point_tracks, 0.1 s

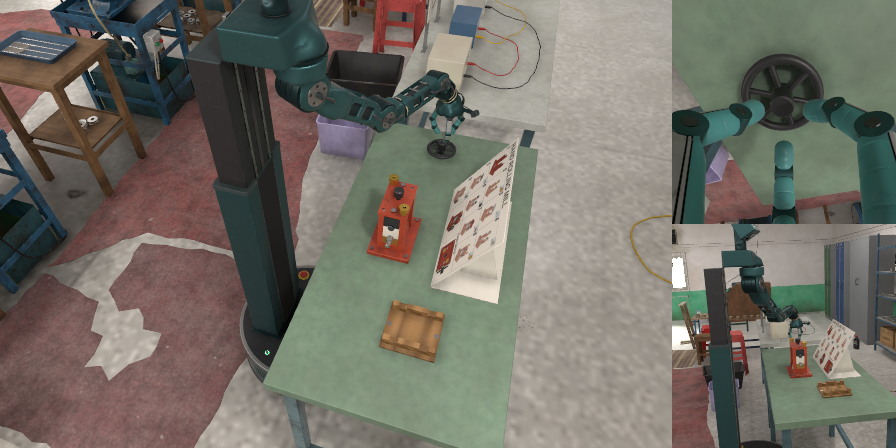R 390 -324 1794, 2 66 75, -90 33 -26, 40, tips 0 -28 152, 24 14 152, -25 14 152. Base. Camera 1233, -2 -66 -75
0: (449.3, 103.9, 1.704)
1: (451.5, 129.7, 1.802)
2: (437.3, 134.5, 1.786)
3: (0.000, -0.028, 0.152)
4: (0.024, 0.014, 0.152)
5: (-0.025, 0.014, 0.152)
base: (0.000, 0.000, 0.000)

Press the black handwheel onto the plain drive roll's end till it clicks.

0: (447.6, 107.1, 1.719)
1: (449.8, 132.5, 1.817)
2: (435.7, 137.4, 1.801)
